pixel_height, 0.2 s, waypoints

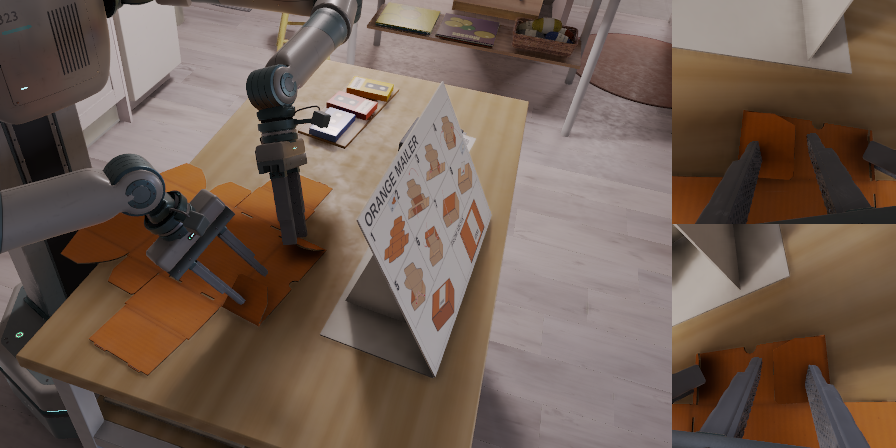R -103 723 656, 55 83 9, -59 47 -65, 48. L -32 723 777, 19 83 -53, -28 -47 -84, 50. Base. Camera 768, 4 67 74, 100 -6 0

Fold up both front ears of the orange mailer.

R227285060492499510525 L299214060512501498522 B500501500
